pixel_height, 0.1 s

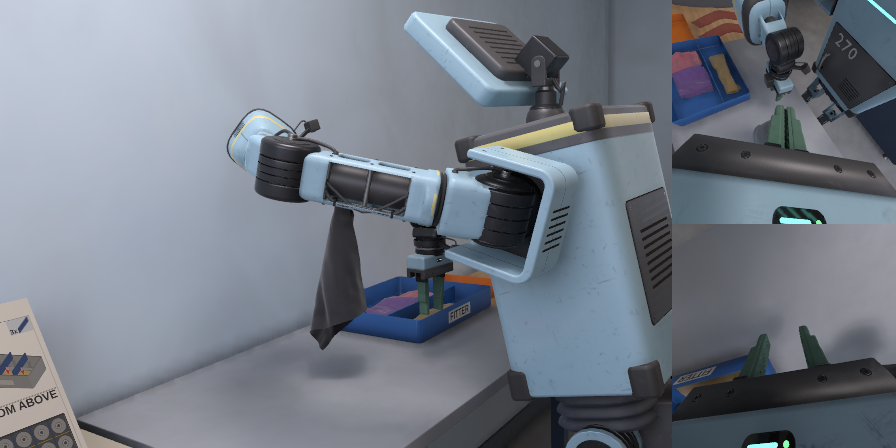R 191 411 1547, 0 100 0, -68 0 -73, 42. L 7 150 1483, 76 62 20, 24 1 -97, 2. Base. Camera 534, -1 14 99, 100 5 0

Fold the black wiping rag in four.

L342195384500500500498 B500500500
